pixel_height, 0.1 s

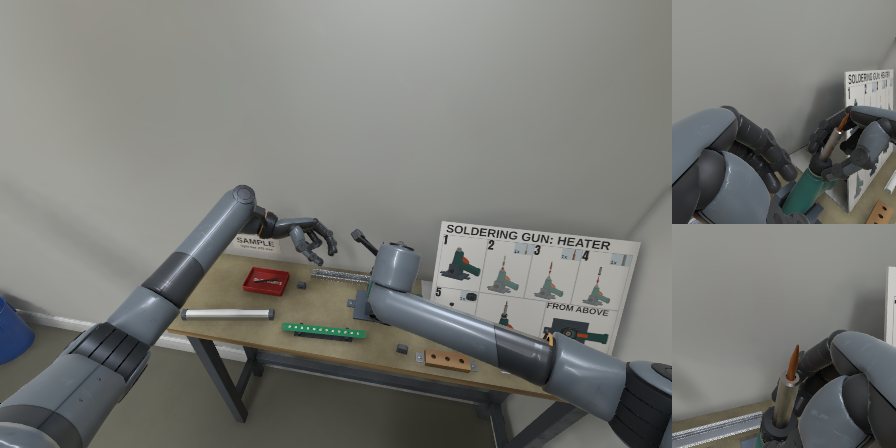R 110 544 501, -31 89 34, 74 0 67, 31, tips 14 23 123, 26 71 124, 6 69 123, -13 41 57. L -27 503 504, 63 57 -52, -64 1 -77, 28, tips 17 -25 124, 25 -69 125, 6 -69 125, -13 -40 66. Base. Camera 708, 0 63 78, 100 0 0

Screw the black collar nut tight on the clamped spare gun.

R380266164500457501500t500500499i500500500m500500500r500500499 L324253205500500500499t500500500i500500500m500500500r500500500 B500500500
